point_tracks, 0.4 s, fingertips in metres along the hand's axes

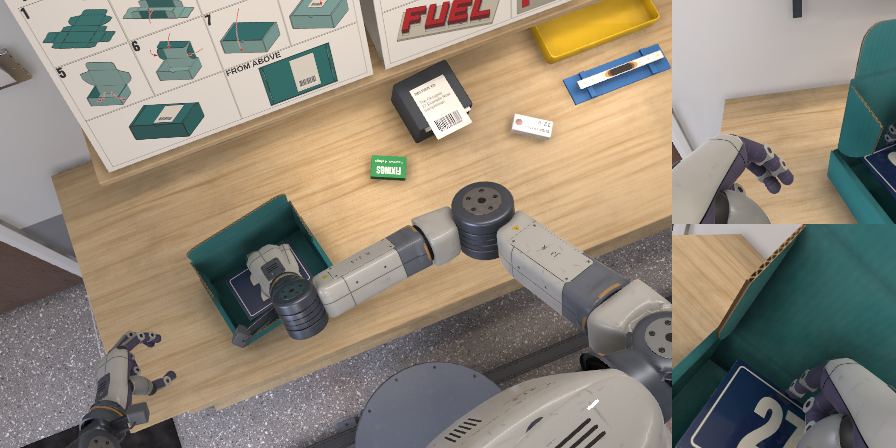R -121 100 1271, 2 23 97, -55 -81 20, 59, tips 15 -3 125, 15 96 126, 6 45 62, -10 42 56, -22 42 51. L -296 226 1162, 48 -6 87, 49 84 -21, 50, tips 15 -14 125, 23 -79 125, 6 -80 125, -9 -40 66, -21 -39 60. Base. Camera 1332, -1 -24 -97
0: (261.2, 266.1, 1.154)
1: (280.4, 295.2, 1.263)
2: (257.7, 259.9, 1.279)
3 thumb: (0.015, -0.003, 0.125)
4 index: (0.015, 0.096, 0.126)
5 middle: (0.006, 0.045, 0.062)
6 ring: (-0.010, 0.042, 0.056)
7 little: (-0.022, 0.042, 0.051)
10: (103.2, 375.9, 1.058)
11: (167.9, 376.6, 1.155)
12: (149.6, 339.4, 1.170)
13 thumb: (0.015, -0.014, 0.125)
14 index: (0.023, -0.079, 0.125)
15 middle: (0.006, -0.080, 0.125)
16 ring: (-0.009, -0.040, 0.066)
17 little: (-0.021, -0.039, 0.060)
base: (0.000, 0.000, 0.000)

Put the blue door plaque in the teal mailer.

0: (265.0, 271.2, 1.203)
1: (280.9, 295.6, 1.313)
2: (263.2, 268.1, 1.326)
3 thumb: (0.016, 0.024, 0.126)
4 index: (0.016, 0.069, 0.127)
6 ring: (-0.010, 0.042, 0.057)
7 little: (-0.021, 0.041, 0.051)
10: (103.3, 376.0, 1.058)
11: (168.0, 376.6, 1.155)
12: (149.7, 339.4, 1.170)
14 index: (0.023, -0.080, 0.126)
